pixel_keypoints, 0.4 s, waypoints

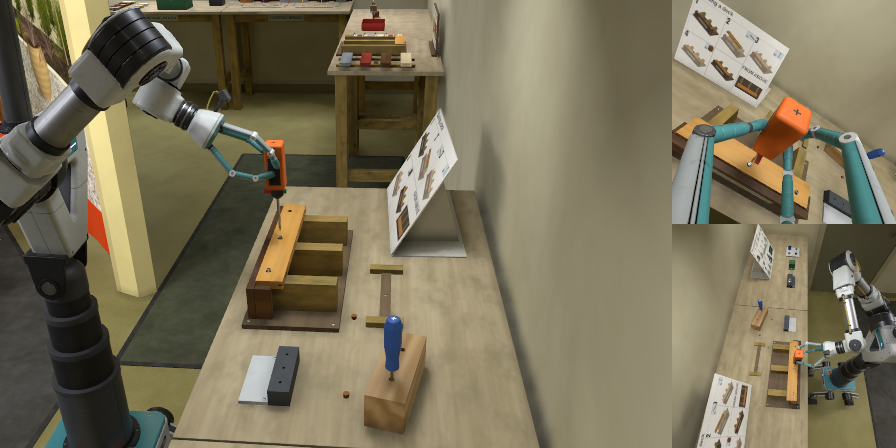R -137 -128 1420, 85 48 21, -2 43 -90, 34, tips 0 -34 198, 9 15 196, -12 14 197. Base. Camera 815, -2 -89 -45

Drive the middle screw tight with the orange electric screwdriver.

R391379504438415499437425508t500541486i488467489m515474490 B500500500
